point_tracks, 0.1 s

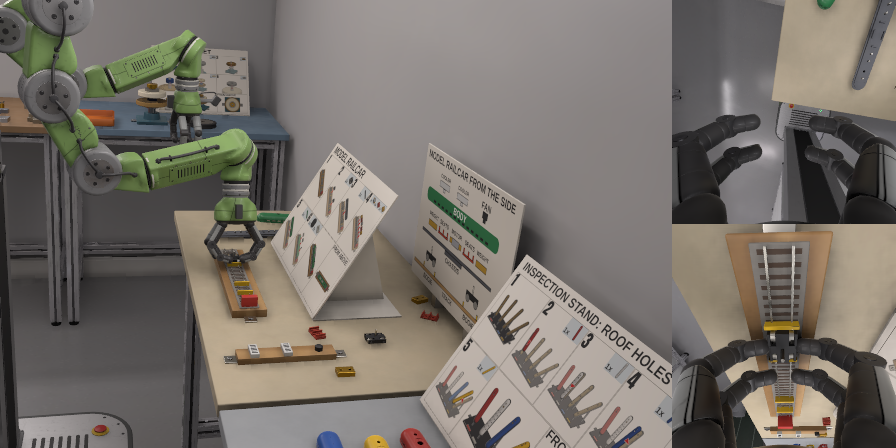R -225 88 1674, -2 100 7, 96 0 29, 24, tips 18 -21 131, 18 19 131, -18 15 130, -18 -15 130. L -396 -203 1965, -10 94 33, 41 34 -85, 47, tips 18 32 131, 18 -31 130, -18 -31 130, -18 31 130. Base. Camera 681, 9 -94 -33
0: (234.6, 208.8, 1.665)
1: (224.2, 262.6, 1.667)
2: (243.8, 262.3, 1.680)
3: (0.018, -0.021, 0.131)
4: (0.018, 0.019, 0.131)
5: (-0.018, 0.015, 0.130)
6: (-0.018, -0.015, 0.130)
10: (185.4, 100.2, 1.926)
11: (187.0, 148.9, 1.937)
12: (180.9, 142.5, 1.994)
13: (0.018, 0.032, 0.131)
14: (0.018, -0.031, 0.130)
15: (-0.018, -0.031, 0.130)
16: (-0.018, 0.031, 0.130)
base: (0.000, 0.000, 0.000)

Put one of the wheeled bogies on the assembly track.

0: (234.5, 209.1, 1.665)
1: (227.5, 262.9, 1.670)
2: (240.4, 262.6, 1.678)
3: (0.018, -0.017, 0.130)
4: (0.018, 0.013, 0.129)
5: (-0.018, 0.014, 0.129)
6: (-0.018, -0.013, 0.129)
10: (185.5, 100.2, 1.926)
11: (187.1, 149.0, 1.937)
12: (181.0, 142.5, 1.994)
13: (0.018, 0.032, 0.130)
14: (0.018, -0.032, 0.130)
15: (-0.018, -0.032, 0.130)
16: (-0.018, 0.032, 0.130)
